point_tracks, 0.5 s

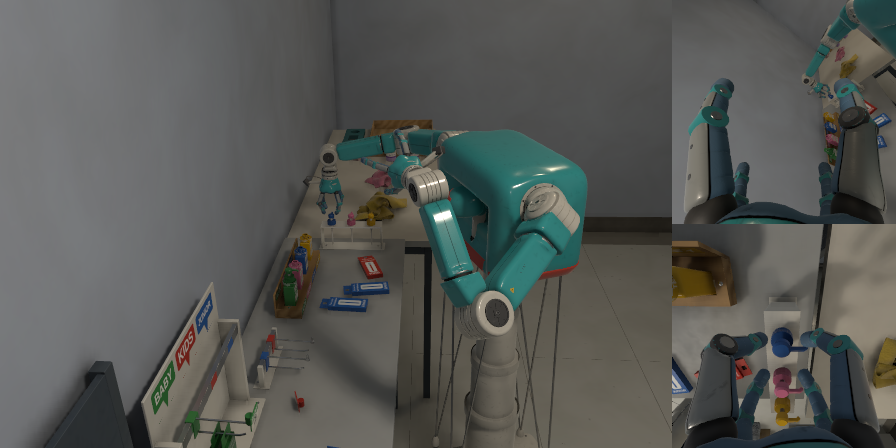R -19 -57 2405, 3 90 43, 79 -29 55, 51, tips 0 -32 123, 32 0 123, 0 32 123, -33 0 123. L 138 -147 1545, -27 -34 90, 95 5 30, 126, tips 0 73 123, 73 0 123, 0 -73 123, -73 0 123. Base. Camera 1956, -5 -90 -43
0: (328.8, 178.0, 2.353)
1: (322.4, 210.4, 2.385)
2: (337.4, 205.2, 2.424)
3: (0.000, -0.032, 0.123)
4: (0.032, 0.000, 0.123)
5: (0.000, 0.032, 0.123)
6: (-0.033, 0.000, 0.123)
10: (410.6, 175.4, 1.437)
11: (419.5, 164.4, 1.567)
12: (363.6, 159.5, 1.523)
13: (0.000, 0.073, 0.123)
14: (0.073, 0.000, 0.123)
15: (0.000, -0.073, 0.123)
16: (-0.073, 0.000, 0.123)
base: (0.000, 0.000, 0.000)

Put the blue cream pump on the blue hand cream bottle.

0: (330.1, 188.3, 2.369)
1: (324.5, 220.0, 2.403)
2: (337.7, 215.4, 2.437)
3: (0.000, -0.025, 0.124)
4: (0.024, 0.000, 0.123)
5: (0.000, 0.024, 0.123)
6: (-0.024, 0.000, 0.123)
10: (410.6, 175.3, 1.437)
11: (419.5, 164.3, 1.567)
12: (363.6, 159.5, 1.523)
